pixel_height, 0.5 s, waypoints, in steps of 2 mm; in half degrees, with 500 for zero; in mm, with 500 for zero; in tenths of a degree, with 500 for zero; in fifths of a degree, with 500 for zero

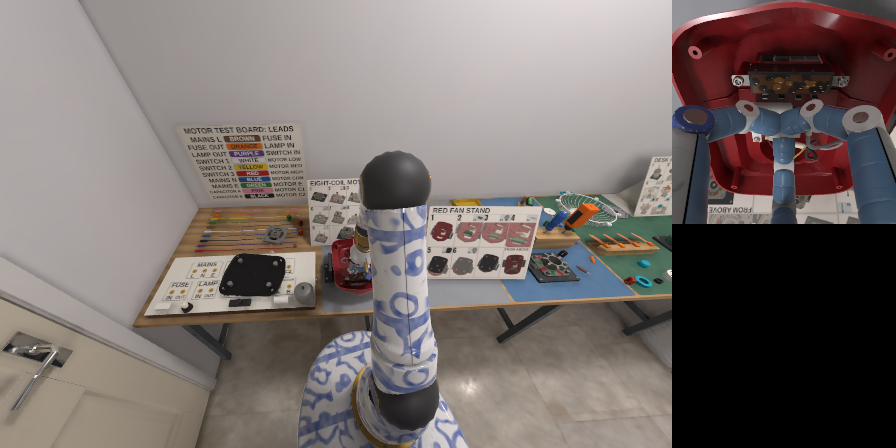R 90 701 466, -1 100 8, -90 -5 44, 2, tips 0 -10 131, 6 0 132, -11 6 132. Base. Head -15 45. Camera 1611, 0 71 71, 100 0 0

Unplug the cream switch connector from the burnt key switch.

R366260452492486499498t500507495i488496490m512491490 E501500
